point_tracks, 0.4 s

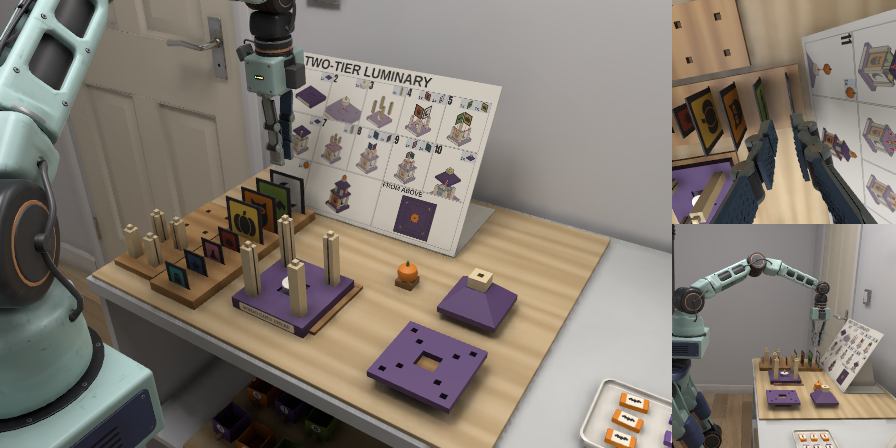R -99 -133 1157, 2 85 52, 49 -47 74, 18. Base. Camera 1447, -3 -85 -53
0: (275.9, 86.4, 1.094)
1: (274.8, 154.0, 1.143)
2: (286.5, 146.0, 1.171)
base: (0.000, 0.000, 0.000)

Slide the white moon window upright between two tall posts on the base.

0: (277.8, 94.5, 1.112)
1: (275.9, 160.4, 1.162)
2: (288.7, 152.6, 1.189)
